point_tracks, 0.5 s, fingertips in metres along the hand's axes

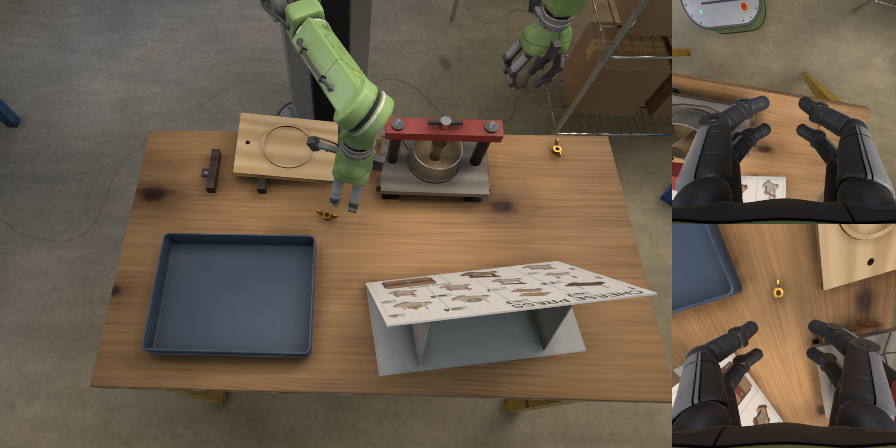R 28 -72 950, -6 41 91, 27 -87 41, 55, tips 18 -36 147, 18 35 146, -18 36 147, -18 -35 147. L 415 -322 1025, 1 42 91, 99 -12 4, 32, tips 18 23 147, 18 -24 147, -18 -24 147, -18 24 147. Base. Camera 1790, -2 -42 -91
0: (354.3, 155.4, 0.840)
1: (343.9, 203.2, 0.934)
2: (353.4, 171.9, 0.965)
3 thumb: (0.018, -0.036, 0.147)
4 index: (0.018, 0.035, 0.146)
5 middle: (-0.018, 0.036, 0.147)
6 ring: (-0.018, -0.035, 0.147)
10: (546.2, 32.8, 0.916)
11: (536.1, 74.9, 1.026)
12: (513.0, 77.4, 1.024)
13 thumb: (0.018, 0.023, 0.147)
14 index: (0.018, -0.024, 0.147)
15 middle: (-0.018, -0.024, 0.147)
16 ring: (-0.018, 0.024, 0.147)
base: (0.000, 0.000, 0.000)

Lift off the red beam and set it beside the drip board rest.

0: (393.5, 106.5, 0.800)
1: (383.1, 162.6, 0.894)
2: (387.4, 129.5, 0.925)
3 thumb: (0.018, -0.037, 0.147)
4 index: (0.018, 0.037, 0.146)
5 middle: (-0.018, 0.037, 0.146)
6 ring: (-0.018, -0.037, 0.147)
10: (546.4, 32.9, 0.916)
11: (536.1, 75.0, 1.026)
12: (513.2, 77.5, 1.024)
15 middle: (-0.018, -0.023, 0.147)
